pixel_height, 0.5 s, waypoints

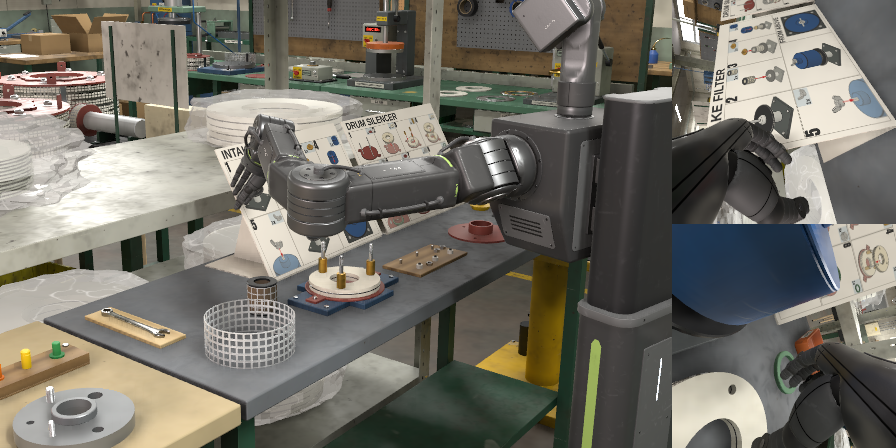R 545 553 2313, 16 91 37, -92 0 39, 62, tips 13 2 105, 18 77 105, 3 77 105, -11 77 102, -23 78 91. L -185 432 1645, -55 83 9, -16 0 -99, 36, tips 13 -15 104, 18 -64 106, 3 -64 105, -10 -64 102, -23 -66 92. Base. Camera 614, 0 28 96, 100 -1 0

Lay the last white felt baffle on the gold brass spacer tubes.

R530199015500500500501t500500500i500500500m500500500r500500500l500500500 L241200182500500500500i500501500r500500500l500500500 B500500500
